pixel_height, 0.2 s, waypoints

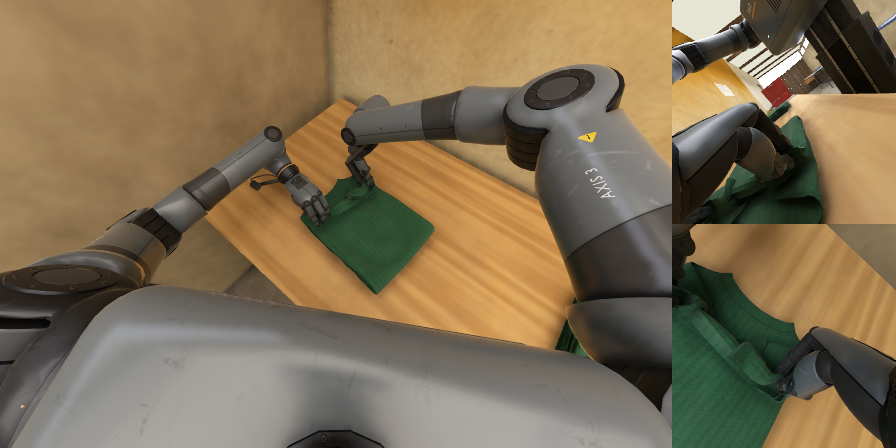R 92 572 456, 39 83 -41, -58 56 59, 0, tips 13 39 123, 24 52 125, 6 58 127, -13 47 121. L -56 571 317, 38 84 -39, -59 55 59, 3, tips 15 -33 124, 24 -51 125, 6 -53 127, -13 -49 121. Base. Head 9 62. Camera 622, 0 88 47, 100 0 0

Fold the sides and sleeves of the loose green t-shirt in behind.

R363181049497501496500t510541477i498474486m500482491r500500500 L315218050497500498497t508458479i498527485m500517490r501501500 B500500500
